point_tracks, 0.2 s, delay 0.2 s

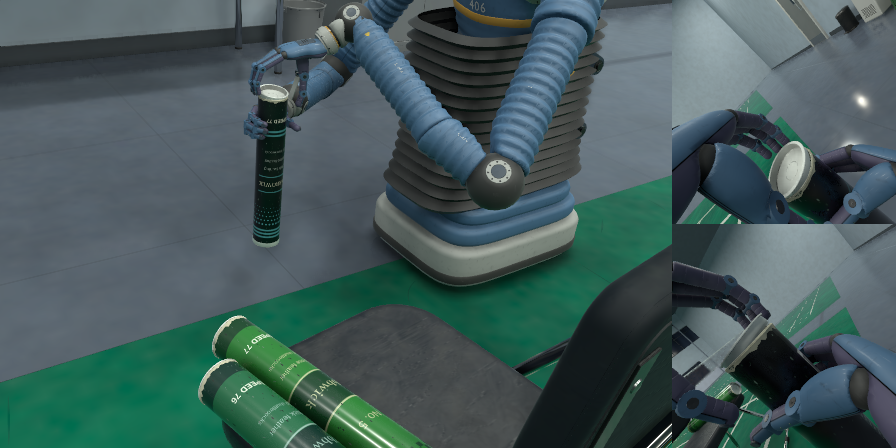R -126 -227 1531, 38 48 -79, -92 10 -38, 61, tips 11 7 146, 22 84 142, 6 82 142, -10 87 137. L -133 -295 1517, -40 84 36, 85 18 50, 97, tips 15 15 141, 23 -98 142, 6 -98 142, -11 -98 137. Camera 1080, 7 -86 -50
0: (264.9, 107.3, 1.626)
1: (296.9, 124.1, 1.547)
2: (263.4, 125.6, 1.516)
3: (0.011, 0.007, 0.146)
4: (0.022, 0.084, 0.142)
5: (0.006, 0.082, 0.142)
6: (-0.010, 0.087, 0.137)
10: (296.5, 44.3, 1.473)
11: (299.2, 100.8, 1.546)
12: (253.5, 86.5, 1.487)
13: (0.015, 0.015, 0.141)
14: (0.023, -0.098, 0.142)
15: (0.006, -0.098, 0.142)
16: (-0.011, -0.098, 0.137)

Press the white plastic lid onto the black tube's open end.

0: (264.9, 107.2, 1.626)
1: (293.8, 124.2, 1.544)
2: (266.6, 125.4, 1.519)
3: (0.011, 0.025, 0.147)
4: (0.021, 0.067, 0.140)
5: (0.007, 0.076, 0.141)
6: (-0.010, 0.082, 0.136)
10: (295.3, 42.6, 1.462)
11: (298.7, 99.6, 1.535)
12: (251.2, 83.6, 1.486)
15: (0.007, -0.098, 0.142)
